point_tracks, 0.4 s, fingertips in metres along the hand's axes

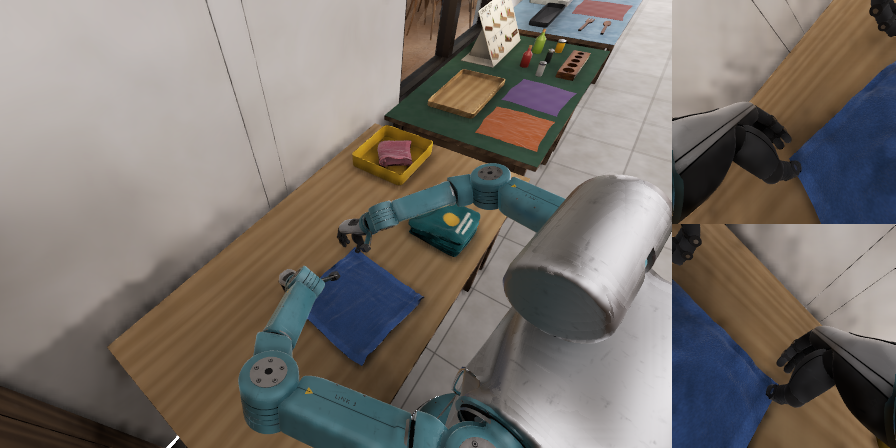R 49 72 1099, 7 66 75, -78 -44 45, 32, tips 15 23 124, 21 70 126, 4 70 125. L -115 207 998, 6 67 74, 66 53 -53, 31, tips 15 -24 124, 21 -69 125, 4 -70 125. Base. Camera 1719, -7 -66 -75
0: (349.0, 220.4, 1.009)
1: (356.8, 249.0, 1.087)
2: (344.0, 241.5, 1.111)
3 thumb: (0.015, 0.023, 0.124)
4 index: (0.021, 0.070, 0.126)
5 middle: (0.004, 0.070, 0.125)
10: (288.8, 270.9, 0.908)
11: (300.9, 299.6, 0.984)
12: (290.4, 288.4, 1.011)
13 thumb: (0.015, -0.024, 0.124)
14 index: (0.021, -0.069, 0.125)
15 middle: (0.004, -0.070, 0.125)
base: (0.000, 0.000, 0.000)

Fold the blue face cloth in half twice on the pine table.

0: (349.8, 226.3, 1.026)
1: (357.4, 254.0, 1.105)
2: (344.8, 246.5, 1.128)
3 thumb: (0.016, 0.024, 0.124)
10: (290.9, 275.5, 0.927)
11: (302.8, 303.2, 1.003)
12: (292.2, 292.4, 1.030)
13 thumb: (0.015, -0.023, 0.124)
